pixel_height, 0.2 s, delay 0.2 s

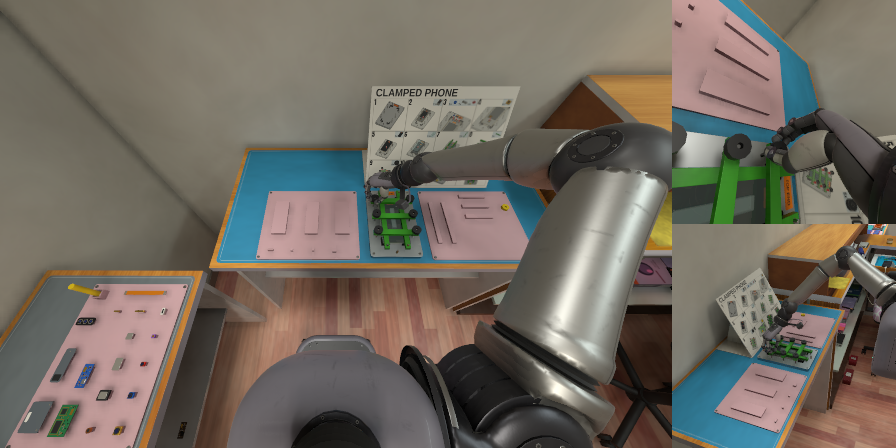R 119 548 420, -1 100 -1, -81 0 59, 11, tips 20 29 104, 20 50 105, 5 57 106, -9 36 47. Base. Head 0 59. Camera 603, 0 86 52, 100 0 0

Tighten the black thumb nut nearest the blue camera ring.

R374197055501512499489t496518494i498491496m500485494r500500500 B500500500
